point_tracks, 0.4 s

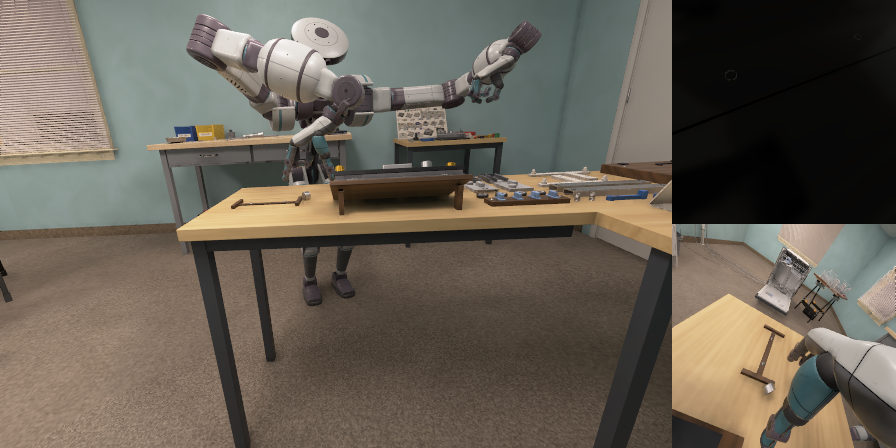R -80 -142 887, 1 95 32, -99 -4 15, 84, tips 21 -13 152, 22 129 153, 8 55 95. L 596 -485 1218, 5 95 32, 100 -5 -3, 4, tips 25 -41 134, 26 -75 135, 9 -54 93. Base. Camera 969, -5 -95 -31
0: (306.0, 131.9, 0.849)
1: (325.2, 174.8, 0.880)
2: (290.6, 174.4, 0.895)
3: (0.021, -0.013, 0.152)
4: (0.022, 0.129, 0.153)
5: (0.008, 0.055, 0.095)
10: (486.3, 69.4, 1.179)
11: (486.1, 102.3, 1.217)
12: (480.1, 102.7, 1.218)
13: (0.025, -0.041, 0.134)
14: (0.026, -0.075, 0.135)
15: (0.009, -0.054, 0.093)
base: (0.000, 0.000, 0.000)

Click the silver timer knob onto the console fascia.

0: (305.7, 132.3, 0.850)
1: (323.1, 175.1, 0.883)
2: (292.2, 174.9, 0.893)
3: (0.021, -0.002, 0.153)
4: (0.022, 0.123, 0.155)
5: (0.008, 0.055, 0.093)
13: (0.025, -0.040, 0.134)
15: (0.009, -0.055, 0.092)
